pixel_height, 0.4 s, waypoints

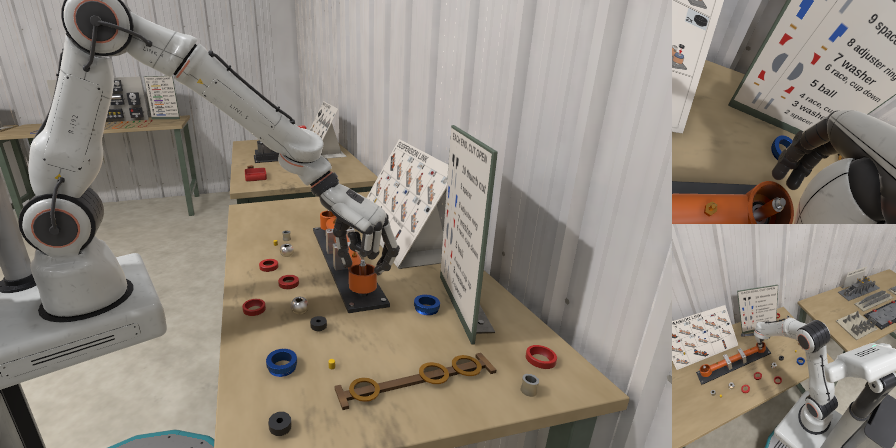R 51 451 865, -1 100 0, 95 1 -30, 54, tips 21 29 177, 34 104 178, 9 105 178, -14 59 88, -31 56 82. Base. Camera 549, -1 38 93, 100 3 0

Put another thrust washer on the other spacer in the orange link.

R363253119500500500507t500496500i500503500m500503500r500500504l501500503 B500500500
